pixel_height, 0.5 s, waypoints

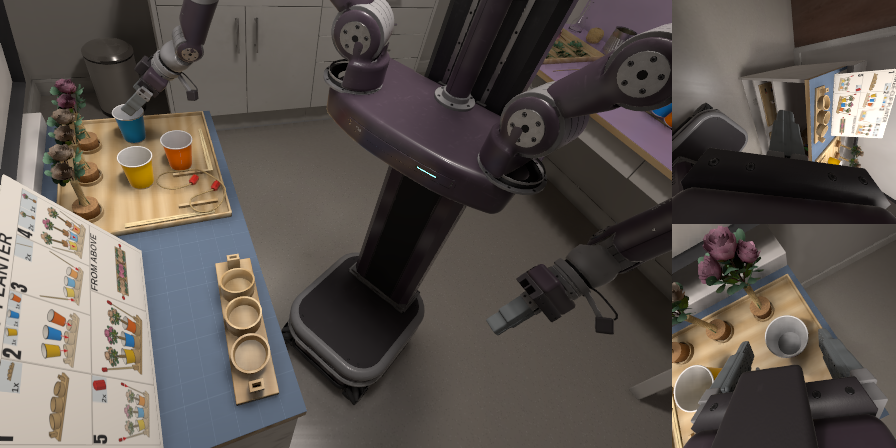R -434 625 913, -68 73 -4, -5 1 100, 94. L 376 582 316, -65 70 -29, -74 -67 4, 0. Base. Camera 762, 11 75 66, 99 -15 0

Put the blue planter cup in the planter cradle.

R124113084501499501500 L496323180 B500500500
